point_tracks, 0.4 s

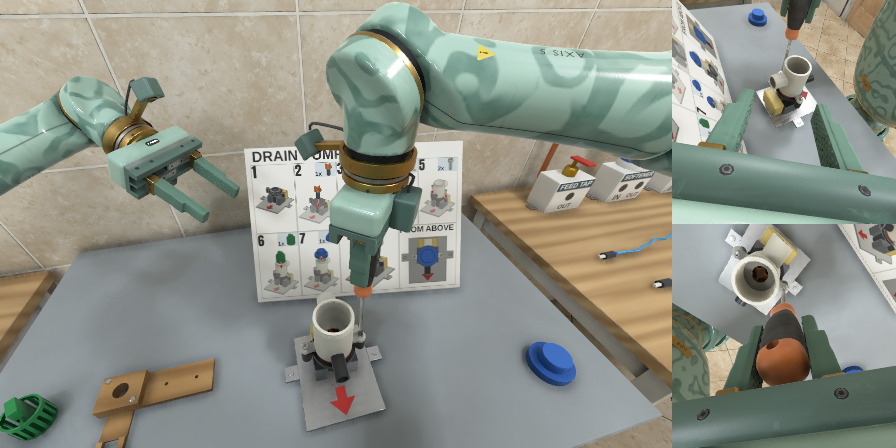R 37 50 350, -1 78 62, 42 -56 71, 33. L -170 -34 402, 82 58 2, -39 58 -72, 54. Base. Head 8 39. Camera 487, 0 -78 -63
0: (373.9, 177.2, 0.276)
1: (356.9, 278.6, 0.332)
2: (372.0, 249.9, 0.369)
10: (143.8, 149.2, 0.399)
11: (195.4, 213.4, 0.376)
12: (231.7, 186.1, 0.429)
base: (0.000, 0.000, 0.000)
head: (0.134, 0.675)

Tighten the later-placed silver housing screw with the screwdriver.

0: (375.4, 180.1, 0.278)
1: (352.3, 272.3, 0.344)
2: (379.7, 258.0, 0.363)
10: (144.0, 149.1, 0.400)
11: (195.4, 213.2, 0.376)
12: (231.7, 186.0, 0.429)
